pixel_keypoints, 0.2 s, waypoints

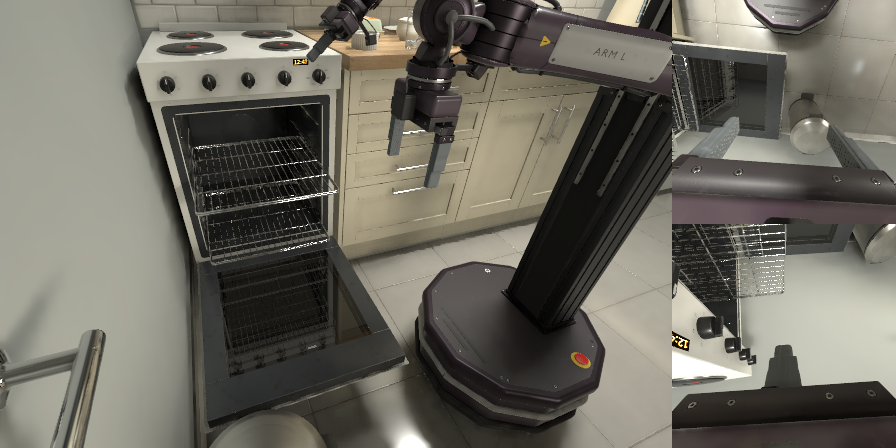R -59 -427 857, -68 73 8, 42 48 -77, 0. L 124 -101 557, -6 81 58, 35 56 -75, 110. Camera 1091, 3 -81 -59

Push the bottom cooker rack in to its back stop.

R505203516466246505470249498 L594306480600449480557396483
